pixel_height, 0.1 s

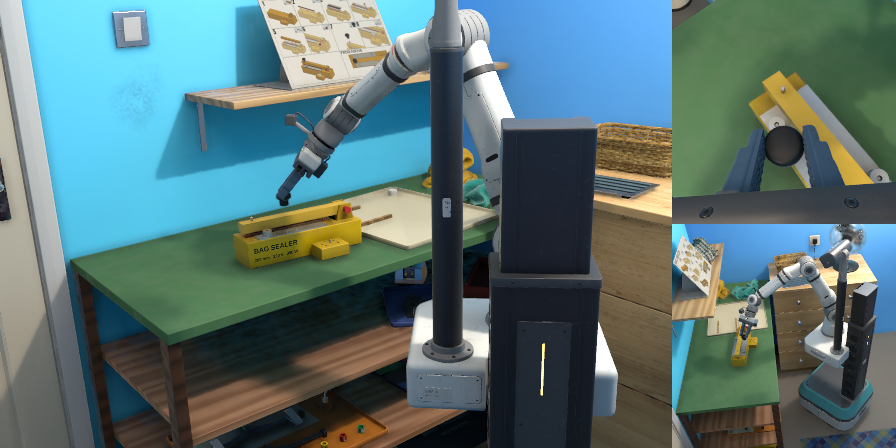R -144 452 1706, -65 76 2, 3 1 100, 31. Base. Camera 624, -1 30 95, 100 5 0

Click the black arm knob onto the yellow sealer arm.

R268194164500497501469
